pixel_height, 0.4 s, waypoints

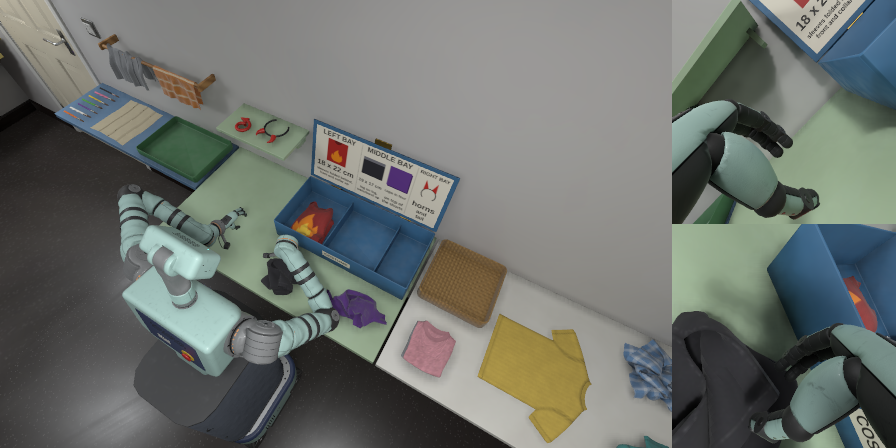R -175 1306 696, -3 97 -26, 10 26 96, 43, tips 13 12 104, 18 67 105, 3 67 105. L -394 1282 875, 26 86 43, -44 51 -74, 43, tips 13 -11 104, 18 -67 105, 4 -68 105. Base. Camera 1385, 0 83 56, 100 -1 0

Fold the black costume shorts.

R291264042496499501501t500501500i500499500m500499500 L240220103500500500499t500500500i500500500m500500500 B500500500
